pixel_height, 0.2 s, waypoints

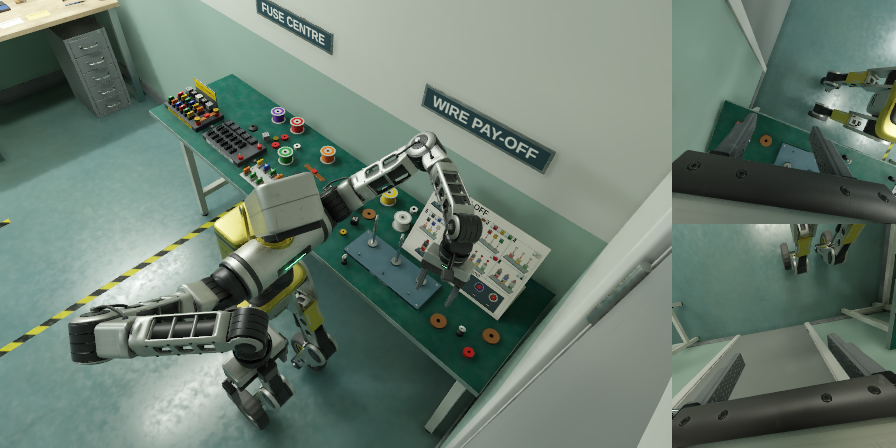R -114 879 330, 0 100 0, 68 0 73, 110. L 284 928 566, -15 97 -21, -82 0 58, 70. Base. Camera 1315, 3 77 64, 100 -4 0

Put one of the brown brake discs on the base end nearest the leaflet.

R258376437 L451291377490435503500 B500500500
